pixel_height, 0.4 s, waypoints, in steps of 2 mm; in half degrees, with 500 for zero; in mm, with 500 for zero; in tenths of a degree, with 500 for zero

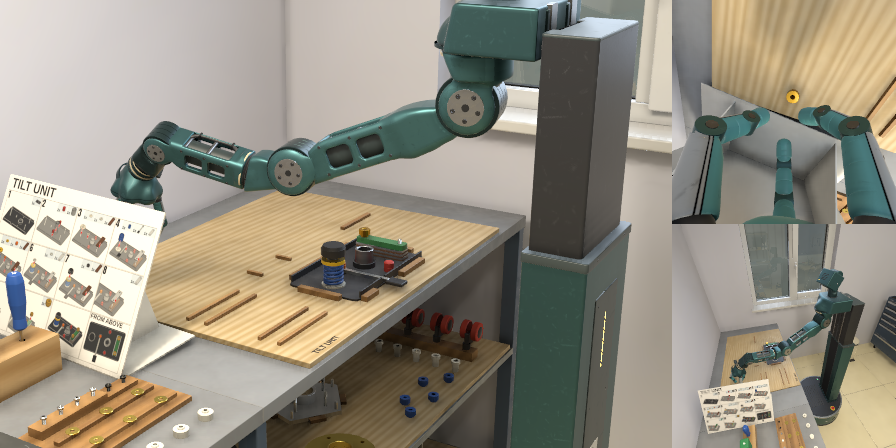R -406 706 1953, -16 98 7, 69 16 -70, 38, tips 0 -27 152, 24 14 152, -23 14 152. Base. Camera 1629, 0 33 95, 100 0 0

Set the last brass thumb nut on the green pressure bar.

R133274424499499500501t500501500i500500500m500500500 B500500500
